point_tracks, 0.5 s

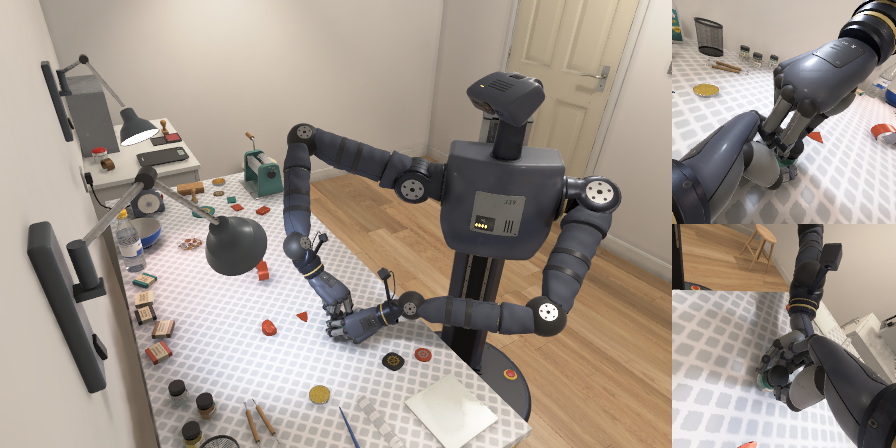R 0 242 1201, 0 86 52, 88 25 -41, 25, tips 11 27 124, 24 69 125, 5 66 124, -10 43 55, -22 42 50. L 2 269 1218, -56 20 81, 72 -36 59, 33, tips 14 -21 124, 24 -66 125, 6 -70 125, -10 -43 56, -22 -42 51. Camera 883, 0 -86 -52
0: (334.9, 277.2, 1.139)
1: (327.8, 309.5, 1.211)
2: (342.3, 315.0, 1.192)
3: (0.011, 0.027, 0.124)
4: (0.024, 0.069, 0.125)
5: (0.005, 0.066, 0.124)
6: (-0.010, 0.043, 0.055)
7: (-0.022, 0.042, 0.050)
10: (362.1, 319.9, 1.121)
11: (342.5, 316.2, 1.234)
12: (328.7, 325.6, 1.203)
13: (0.014, -0.021, 0.124)
14: (0.024, -0.066, 0.125)
15: (0.006, -0.070, 0.125)
16: (-0.010, -0.043, 0.056)
17: (-0.022, -0.042, 0.051)

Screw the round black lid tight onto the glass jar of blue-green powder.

0: (334.9, 276.1, 1.137)
1: (325.4, 309.9, 1.204)
2: (344.8, 312.7, 1.194)
3: (0.011, 0.022, 0.124)
4: (0.025, 0.074, 0.126)
5: (0.006, 0.071, 0.125)
6: (-0.010, 0.043, 0.056)
7: (-0.021, 0.042, 0.050)
10: (362.4, 320.3, 1.121)
11: (343.6, 315.8, 1.236)
12: (327.7, 326.9, 1.199)
13: (0.014, -0.015, 0.124)
14: (0.024, -0.071, 0.125)
15: (0.006, -0.075, 0.125)
16: (-0.010, -0.044, 0.056)
17: (-0.021, -0.042, 0.051)
